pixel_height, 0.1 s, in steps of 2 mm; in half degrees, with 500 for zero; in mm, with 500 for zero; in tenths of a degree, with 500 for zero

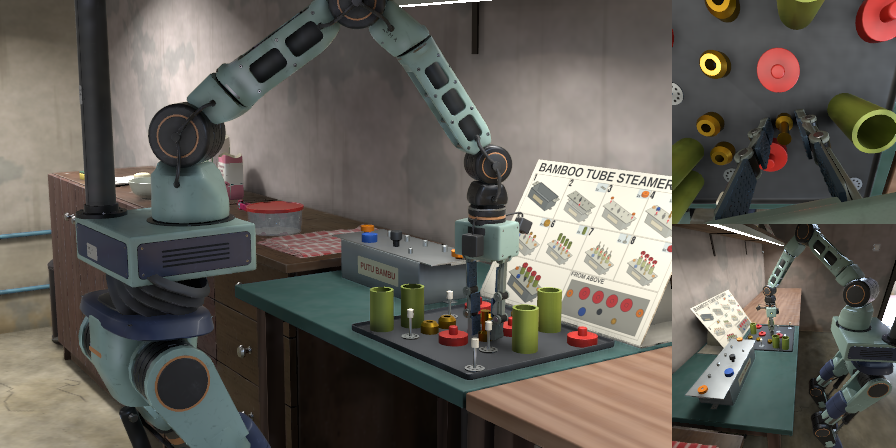R 253 471 1659, 0 100 0, 72 0 -69, 34. Base. Camera 1283, 0 17 98, 100 1 0

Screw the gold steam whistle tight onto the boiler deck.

R484325404500500500500 B500500500
